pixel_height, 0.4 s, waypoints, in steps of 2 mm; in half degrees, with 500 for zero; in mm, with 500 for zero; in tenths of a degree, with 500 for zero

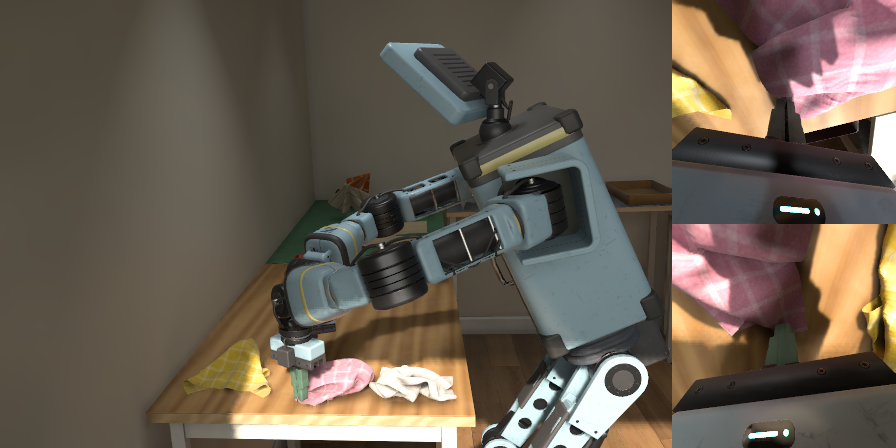R -92 636 1388, 0 100 -1, -97 -1 -23, 0. L -110 637 1238, 0 100 -1, 78 0 -63, 2. Base. Camera 1430, -1 22 98, 100 6 0

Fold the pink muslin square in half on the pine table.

R310357402500500500512 L300393396500500500498 B500500500
